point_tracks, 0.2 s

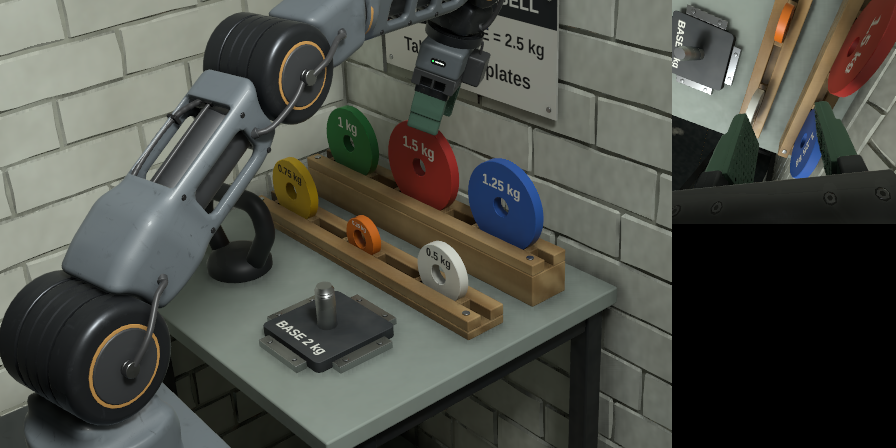R 119 -140 1393, -20 82 54, 36 -45 82, 52. Base. Camera 759, -8 -89 -46
0: (455.9, 22.7, 1.328)
1: (422.4, 121.7, 1.364)
2: (438.9, 100.3, 1.422)
base: (0.000, 0.000, 0.000)

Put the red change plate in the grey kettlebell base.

0: (471.6, 25.6, 1.339)
1: (424.9, 113.4, 1.395)
2: (453.6, 92.0, 1.444)
